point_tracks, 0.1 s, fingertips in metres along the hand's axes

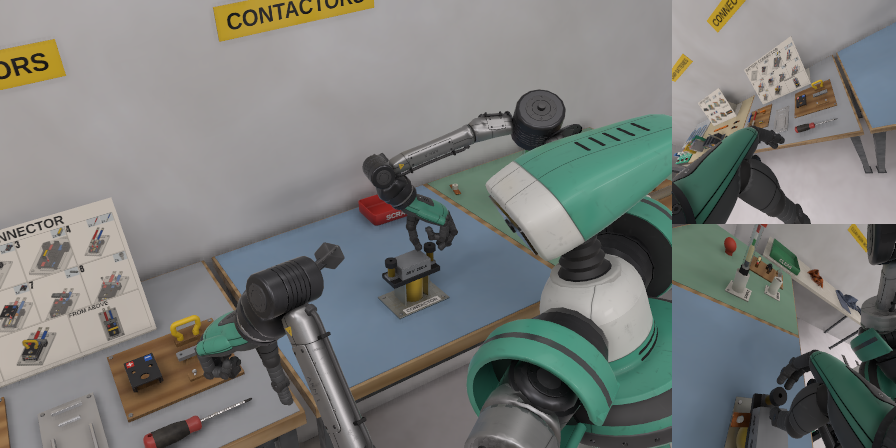R 200 42 1407, 8 85 52, 99 -12 5, 32, tips 15 23 124, 24 70 125, 7 70 125, -10 40 66, -21 39 60. L -111 200 850, 9 85 51, 81 24 -54, 96, tips 15 12 123, 23 -106 124, 6 -106 125, -10 -40 66, -21 -39 60. Base. Camera 896, -9 -85 -51
0: (428.4, 193.8, 1.344)
1: (416.7, 244.2, 1.405)
2: (440.5, 241.2, 1.408)
3 thumb: (0.015, 0.023, 0.124)
4 index: (0.024, 0.070, 0.125)
5 middle: (0.007, 0.070, 0.125)
6 ring: (-0.010, 0.040, 0.066)
7 little: (-0.021, 0.039, 0.060)
10: (233.7, 304.4, 0.789)
11: (283.8, 394.8, 0.819)
12: (217.6, 362.1, 0.882)
13 thumb: (0.015, 0.012, 0.123)
14 index: (0.023, -0.106, 0.124)
15 middle: (0.006, -0.106, 0.125)
16 ring: (-0.010, -0.040, 0.066)
17 little: (-0.021, -0.039, 0.060)
base: (0.000, 0.000, 0.000)

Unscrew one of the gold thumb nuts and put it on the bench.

0: (428.5, 193.8, 1.345)
1: (417.0, 240.8, 1.417)
2: (440.7, 244.4, 1.398)
3 thumb: (0.014, 0.023, 0.124)
4 index: (0.023, 0.070, 0.125)
10: (233.9, 304.3, 0.789)
11: (283.9, 394.7, 0.819)
12: (217.8, 361.9, 0.881)
16 ring: (-0.009, -0.040, 0.067)
